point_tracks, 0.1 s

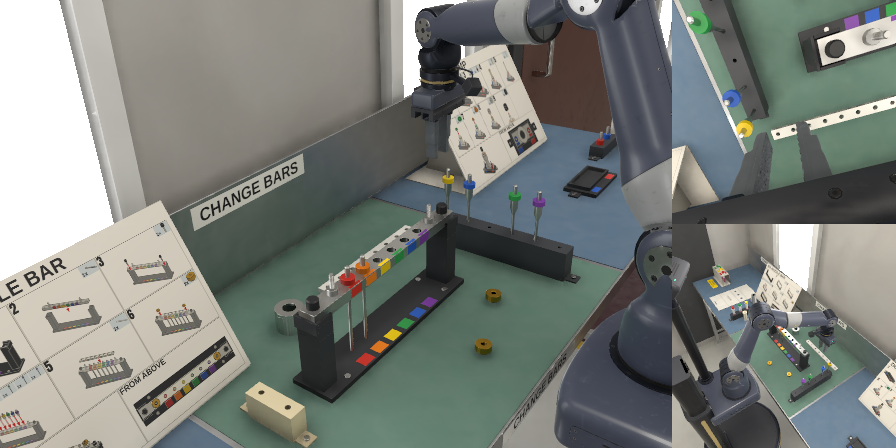R 190 -142 1254, 5 88 47, -63 40 -67, 27. Base. Camera 712, -6 -88 -47
0: (437.8, 84.6, 1.197)
1: (443.2, 143.3, 1.269)
2: (430.0, 151.3, 1.238)
base: (0.000, 0.000, 0.000)

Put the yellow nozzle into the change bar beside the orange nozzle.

0: (446.5, 85.8, 1.241)
1: (451.2, 142.2, 1.314)
2: (438.7, 150.1, 1.283)
